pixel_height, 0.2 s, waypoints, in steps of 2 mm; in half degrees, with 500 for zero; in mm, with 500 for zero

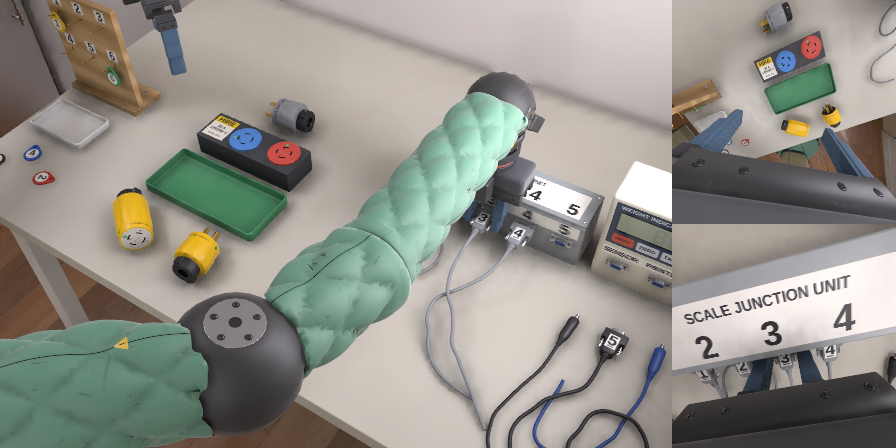R 176 812 738, 1 100 1, 83 0 -55, 31. L -267 591 892, 0 100 0, 35 0 -94, 110. Camera 1659, -4 74 67, 100 5 0

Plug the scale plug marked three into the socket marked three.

R482217423499500501518 L167041534500500500500
